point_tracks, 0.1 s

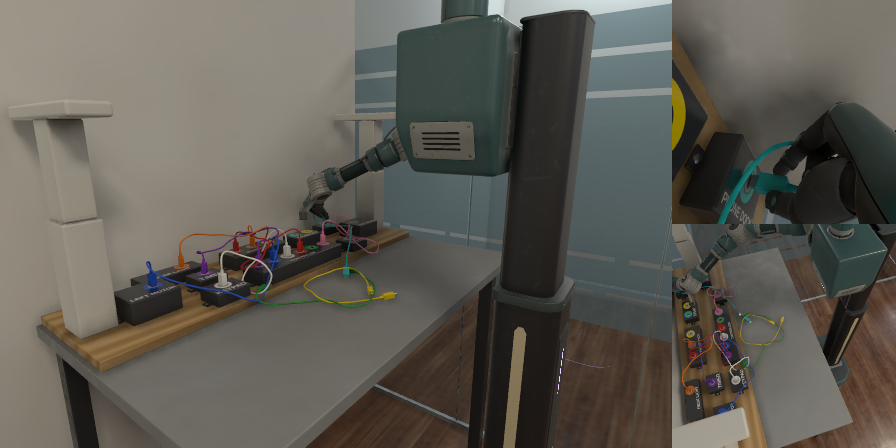R -49 -29 1492, 45 52 73, -74 -24 63, 4, tips 12 32 125, 15 59 127, 6 44 67, -10 42 59, -21 41 54. Base. Camera 402, -1 -97 -23
0: (305.0, 196.5, 1.405)
1: (324.1, 215.8, 1.484)
2: (319.3, 214.3, 1.499)
3: (0.012, 0.032, 0.125)
4: (0.015, 0.059, 0.127)
5: (0.006, 0.044, 0.067)
6: (-0.010, 0.042, 0.059)
7: (-0.021, 0.041, 0.054)
base: (0.000, 0.000, 0.000)

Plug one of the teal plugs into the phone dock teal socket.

0: (306.1, 197.2, 1.405)
1: (324.0, 216.2, 1.488)
2: (320.0, 214.9, 1.500)
3: (0.016, 0.043, 0.123)
4: (0.017, 0.048, 0.123)
7: (-0.021, 0.040, 0.054)
